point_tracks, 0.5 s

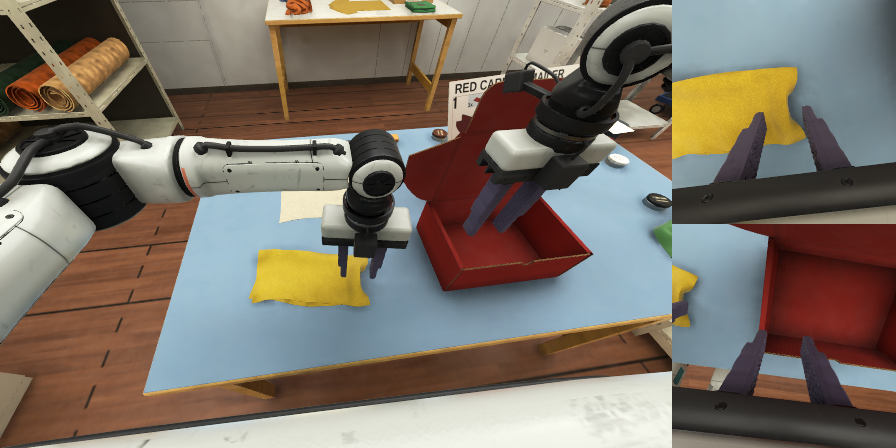R 255 1 414, 0 62 78, 99 -10 9, 44. L 44 91 486, 0 62 79, 100 4 -4, 46. Base. Head -6 52. Camera 487, 0 -62 -78
0: (529.9, 166.9, 0.320)
1: (467.7, 225.6, 0.412)
2: (502.9, 221.8, 0.417)
10: (362.6, 233.6, 0.391)
11: (374.0, 269.8, 0.484)
12: (340.7, 268.1, 0.487)
base: (0.000, 0.000, 0.000)
head: (-0.099, 0.902)

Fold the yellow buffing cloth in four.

0: (529.5, 166.9, 0.320)
1: (467.4, 225.7, 0.412)
2: (502.7, 221.8, 0.417)
10: (362.2, 241.0, 0.408)
11: (371.2, 275.0, 0.502)
12: (339.0, 272.7, 0.502)
